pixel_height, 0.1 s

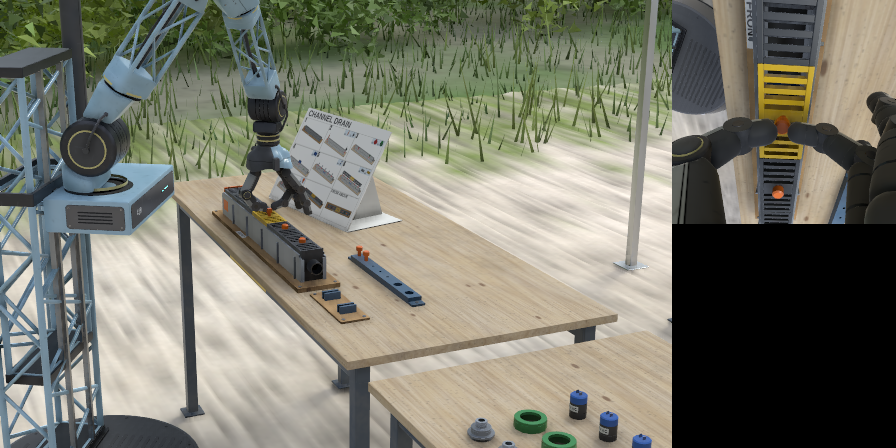R -176 820 2772, 0 100 1, 92 -1 39, 9, tips 0 -19 158, 30 94 177, 0 14 160, -30 95 176. Base. Camera 925, 0 30 96, 100 0 0

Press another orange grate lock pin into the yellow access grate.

R269209103500500500491t500505498i500500500m500492496r500500500 B500500500
